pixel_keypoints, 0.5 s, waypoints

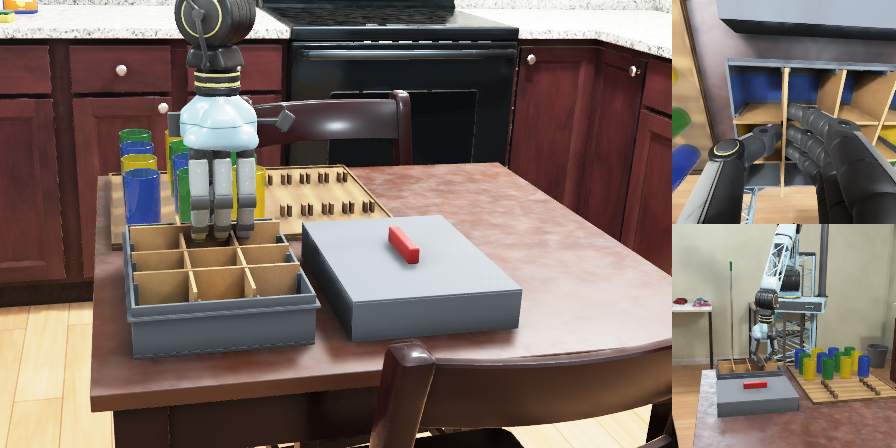R -157 -2 1194, -2 96 29, 23 28 -93, 0, tips 0 -12 175, 30 9 179, 0 10 177, -30 11 178. Camera 1247, 3 -94 -33

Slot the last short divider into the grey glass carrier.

R382382503383506504385513504t500519491i500488495m500491496r500490496
